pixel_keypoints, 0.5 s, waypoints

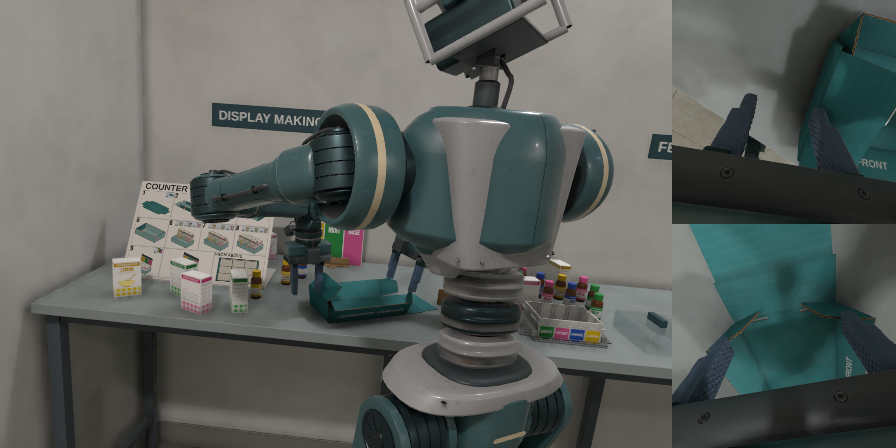R 180 155 1275, -26 96 12, 41 22 -88, 102. L -75 162 1163, -5 98 21, 91 -4 41, 50. Base. Camera 482, 7 -97 -21

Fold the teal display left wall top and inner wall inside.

R576526502554579492572596513 L471528501483594502454598499 B500500500
